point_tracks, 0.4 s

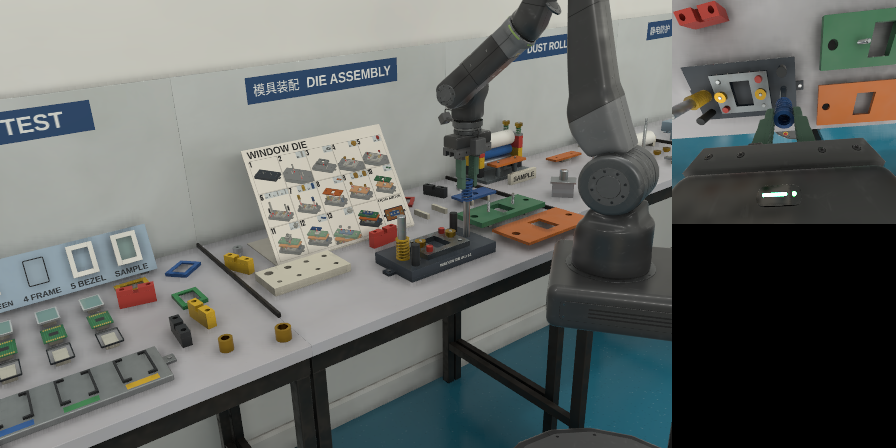R 315 -100 1423, 7 93 35, 84 -24 48, 26. Base. Camera 600, -7 -93 -35
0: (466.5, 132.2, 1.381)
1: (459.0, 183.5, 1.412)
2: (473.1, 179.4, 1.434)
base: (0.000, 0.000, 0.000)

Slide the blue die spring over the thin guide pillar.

0: (466.3, 156.2, 1.401)
1: (460.4, 205.8, 1.435)
2: (471.4, 202.4, 1.452)
